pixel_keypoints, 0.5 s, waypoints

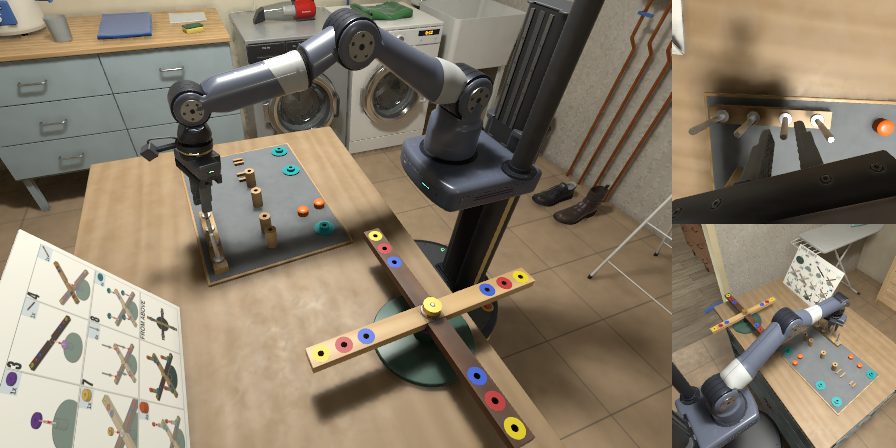R -295 -46 827, -11 79 61, -68 -50 53, 27. Base. Camera 636, 2 -74 -67

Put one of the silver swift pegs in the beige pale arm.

R366423542 B500500500
